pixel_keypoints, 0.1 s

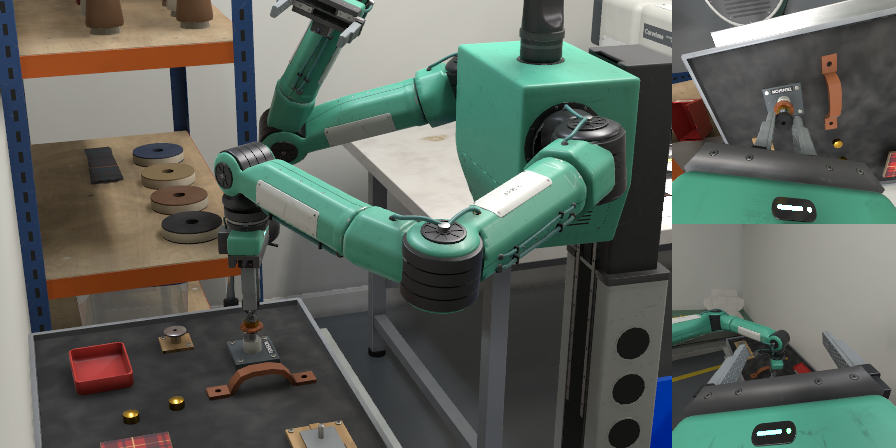R -43 -324 1757, -32 45 -83, -90 -42 12, 110. L -130 113 1666, 2 93 37, -7 37 -93, 25. Camera 817, -1 -93 -37

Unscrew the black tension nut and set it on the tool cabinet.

R497171500508226500437178500 L412500500418614504412601496
